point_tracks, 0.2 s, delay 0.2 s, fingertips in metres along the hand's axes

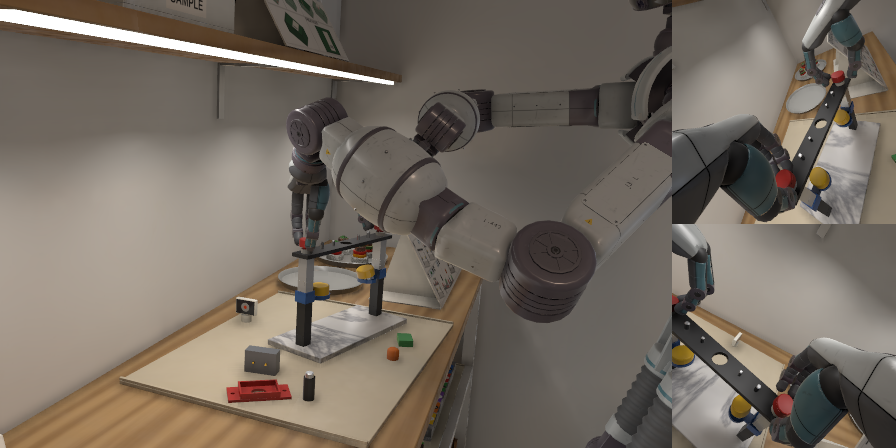R 103 -2 1448, -4 98 19, -89 -13 44, 39, tips 21 29 153, 34 87 155, 9 88 154. L -56 28 1244, -6 98 18, 27 19 -94, 22, tips 22 -37 153, 34 -79 154, 9 -80 153. Base. Camera 1327, 5 -98 -19
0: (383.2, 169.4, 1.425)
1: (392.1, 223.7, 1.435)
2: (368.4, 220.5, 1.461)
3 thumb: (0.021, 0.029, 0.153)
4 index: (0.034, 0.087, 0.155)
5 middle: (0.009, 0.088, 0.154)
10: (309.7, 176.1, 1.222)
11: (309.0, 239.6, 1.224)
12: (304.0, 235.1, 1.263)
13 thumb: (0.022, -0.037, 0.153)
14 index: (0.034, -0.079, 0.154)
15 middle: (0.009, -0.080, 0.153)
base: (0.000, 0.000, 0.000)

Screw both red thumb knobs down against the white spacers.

0: (383.2, 169.4, 1.426)
1: (392.1, 223.7, 1.435)
2: (368.3, 220.5, 1.461)
3 thumb: (0.021, 0.029, 0.154)
4 index: (0.034, 0.088, 0.155)
10: (309.1, 177.7, 1.222)
11: (307.1, 241.3, 1.223)
12: (305.6, 236.5, 1.266)
13 thumb: (0.022, -0.036, 0.153)
14 index: (0.033, -0.080, 0.154)
